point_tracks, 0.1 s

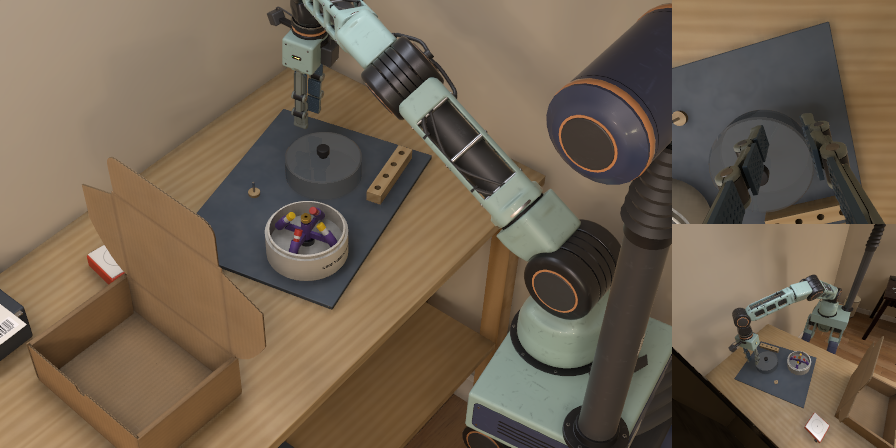R -52 -211 2059, -4 69 73, 45 -64 63, 38. Base. Camera 1418, -1 -71 -71
0: (308.1, 56.6, 1.972)
1: (299.3, 117.6, 2.041)
2: (314.1, 99.5, 2.077)
base: (0.000, 0.000, 0.000)

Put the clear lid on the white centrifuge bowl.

0: (311.4, 63.9, 1.953)
1: (304.6, 125.8, 2.022)
2: (319.5, 107.2, 2.058)
